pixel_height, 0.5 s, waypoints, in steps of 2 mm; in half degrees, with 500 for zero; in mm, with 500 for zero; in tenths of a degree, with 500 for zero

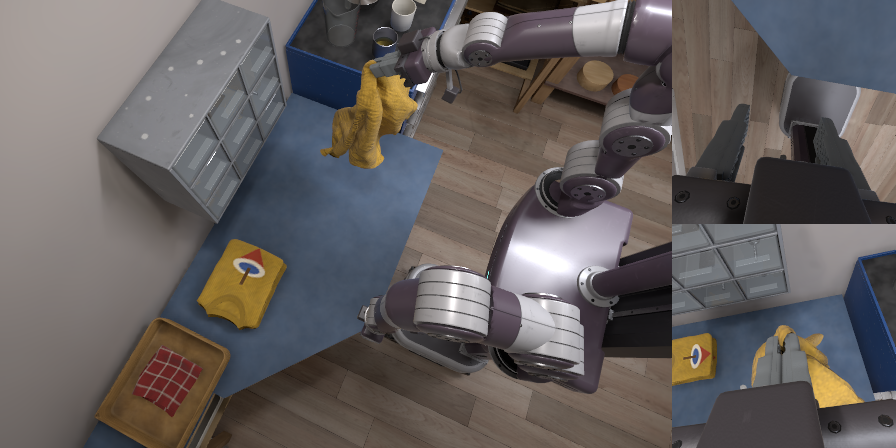R 89 616 554, -69 64 33, 42 -1 91, 5. L 97 984 73, 0 100 0, 42 0 91, 62. Base. Camera 1957, 0 94 33, 100 0 0

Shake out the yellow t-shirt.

R376072662499500498502 L371322486500500500500 B500500500
